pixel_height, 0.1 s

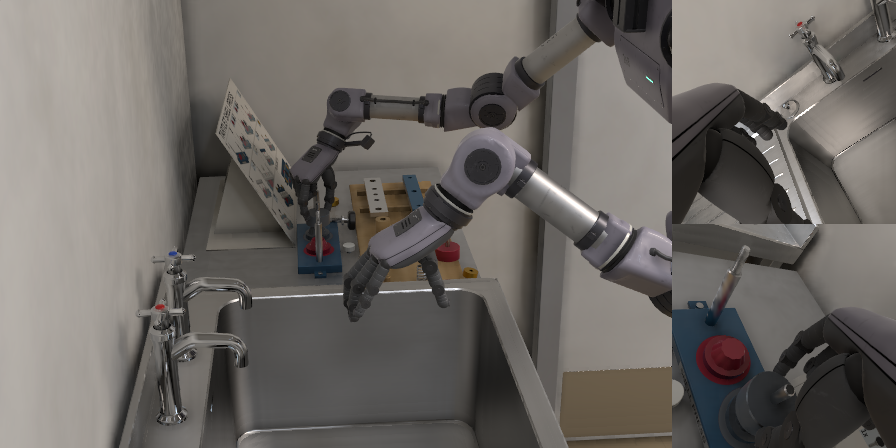R -70 845 2012, -1 100 -1, -76 -1 -65, 30, tips 14 14 124, 23 74 125, 5 45 63, -12 42 56, -28 40 51. L 62 630 1188, 0 100 0, 100 0 4, 96, tips 15 12 123, 26 -105 124, 5 -106 125, -16 -106 122, -40 -102 103. Base. Camera 923, -1 40 92, 100 3 0

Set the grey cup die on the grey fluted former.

R314210077500500500485t502517498i499484497m500500500r500500500l500500500 L397300293 B500500500
